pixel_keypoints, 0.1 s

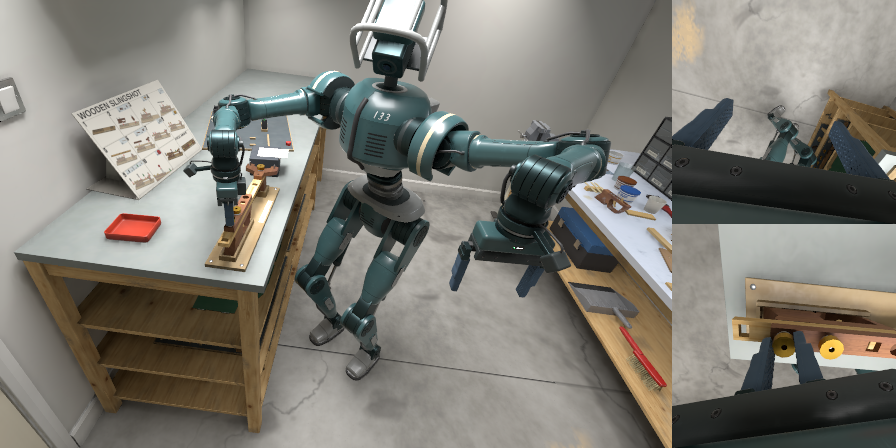R -280 -17 940, -11 81 58, -24 -59 77, 23. L 267 108 622, -10 80 59, -99 -10 -3, 110. Base. Camera 690, 10 -81 -58

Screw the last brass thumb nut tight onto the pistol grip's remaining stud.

R390429501391494504397484497 L677509500 B500500500
